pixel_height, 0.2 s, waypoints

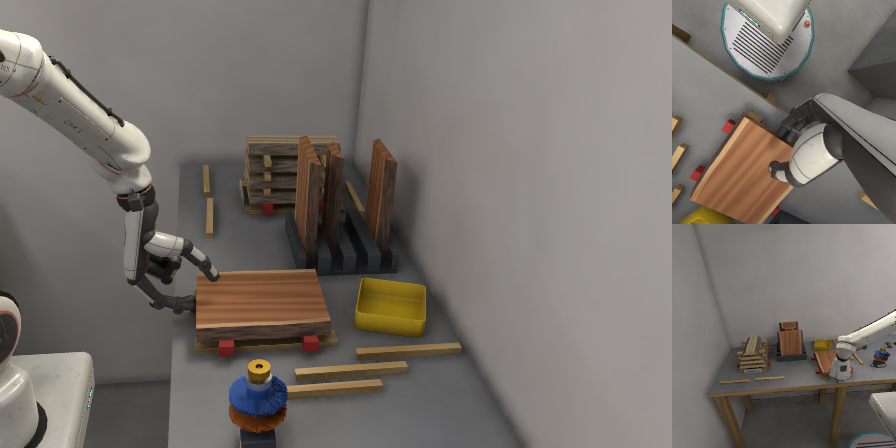R -207 662 1043, 79 60 14, -59 80 -11, 51, tips 21 31 177, 34 103 178, 9 104 178, -14 58 92, -30 56 84. Base. Camera 741, 3 44 90, 100 -8 0

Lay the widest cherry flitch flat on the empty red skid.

R198287079500500499499t500500500i500500500m500498500r500500501l500500499 B500500500
